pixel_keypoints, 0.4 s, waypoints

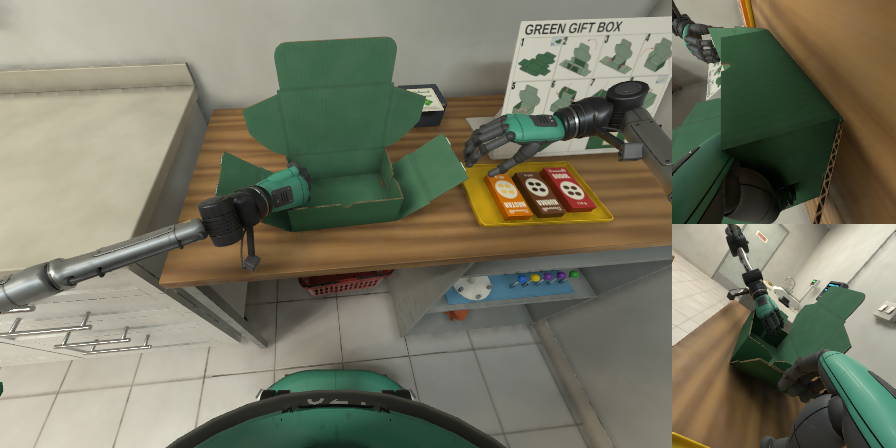R 309 -121 548, -45 50 74, -89 -29 -35, 52, tips 15 13 125, 21 80 125, 4 81 125, -13 81 122, -27 83 109. L -101 -91 590, -15 -43 89, -98 15 -9, 0, tips 13 -41 124, 21 -54 125, 3 -54 126, -13 -54 122, -28 -51 110. Base. Head 0 49. Camera 480, 0 -57 -82

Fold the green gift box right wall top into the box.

R680332461636414471609393465t500500500i500500500m500500500r500500500l500500500 L456469508451439504459438504t504482493i499510496m501506497r501504498l500500500 B500500500
